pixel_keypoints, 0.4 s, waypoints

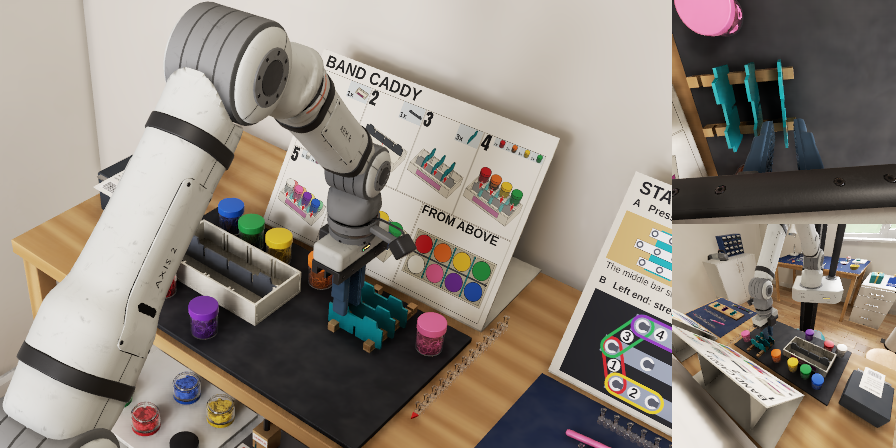R 16 108 1374, -5 81 58, -62 43 -65, 19. Camera 954, 5 -81 -58

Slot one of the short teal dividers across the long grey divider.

R514526508513621503505632512
